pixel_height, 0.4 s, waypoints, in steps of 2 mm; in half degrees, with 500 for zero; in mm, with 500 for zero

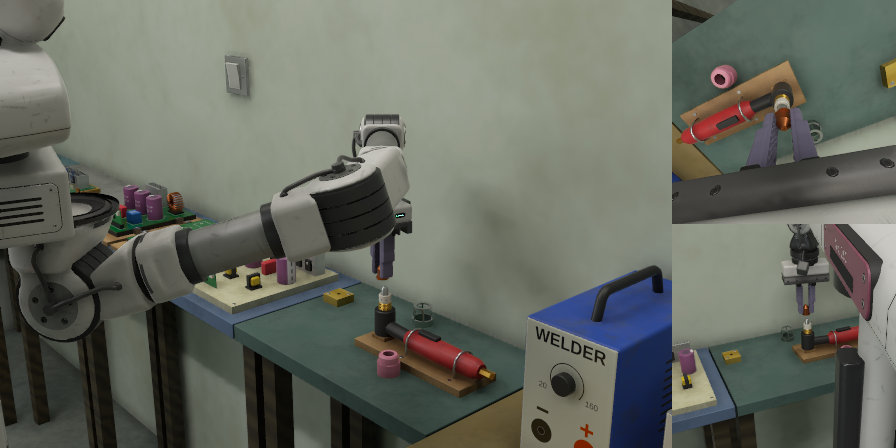R 68 509 1338, 0 100 0, -45 0 89, 16. Camera 1467, 0 31 95, 100 2 0

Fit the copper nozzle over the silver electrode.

R384272475500500499497
